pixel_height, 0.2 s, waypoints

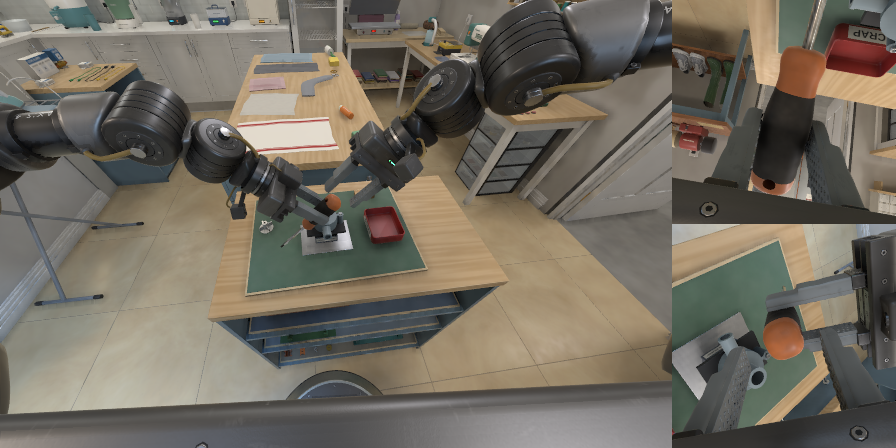R 15 281 313, -66 75 -3, -75 -66 -3, 52. L -28 329 311, 75 66 3, -4 0 100, 33. Base. Head -2 50. Camera 568, 0 76 65, 100 0 0

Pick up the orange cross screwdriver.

R344192287500500500500 L321210240500500500468 B500500530
